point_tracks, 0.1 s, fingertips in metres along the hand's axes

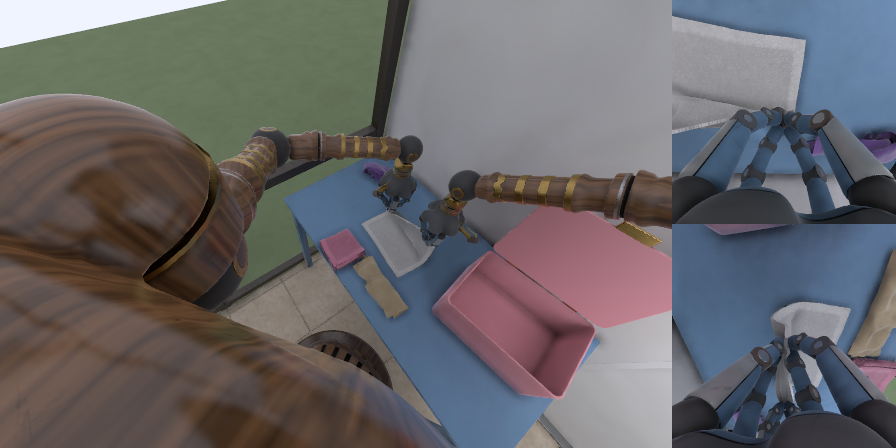R 341 47 875, 0 52 85, -98 -15 9, 0, tips 0 -9 183, 16 3 182, 2 10 184, -13 -3 181. L 226 -82 980, 0 53 85, -99 -14 9, 7, tips 0 13 179, 16 -2 180, 0 -13 179, -14 -1 180. Base. Head 35 58. Camera 1684, 0 -53 -85
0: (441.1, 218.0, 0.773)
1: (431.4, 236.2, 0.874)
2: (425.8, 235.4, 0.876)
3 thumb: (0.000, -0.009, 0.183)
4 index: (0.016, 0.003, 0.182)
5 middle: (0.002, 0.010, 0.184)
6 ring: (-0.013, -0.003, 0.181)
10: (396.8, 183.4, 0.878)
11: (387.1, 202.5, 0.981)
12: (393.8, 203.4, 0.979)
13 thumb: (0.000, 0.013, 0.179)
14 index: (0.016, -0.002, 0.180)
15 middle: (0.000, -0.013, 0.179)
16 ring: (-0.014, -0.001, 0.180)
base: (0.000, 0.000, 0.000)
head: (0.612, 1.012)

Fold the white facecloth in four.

0: (435.4, 221.9, 0.770)
1: (428.5, 238.7, 0.872)
2: (422.8, 237.9, 0.875)
3 thumb: (0.000, 0.006, 0.175)
4 index: (-0.001, 0.000, 0.172)
5 middle: (0.000, -0.010, 0.173)
6 ring: (0.003, 0.000, 0.172)
10: (394.4, 185.3, 0.878)
11: (385.9, 204.3, 0.981)
12: (390.8, 205.1, 0.979)
13 thumb: (0.000, 0.004, 0.174)
14 index: (0.001, 0.000, 0.172)
15 middle: (0.000, -0.001, 0.172)
16 ring: (0.000, 0.000, 0.172)
head: (0.611, 1.012)
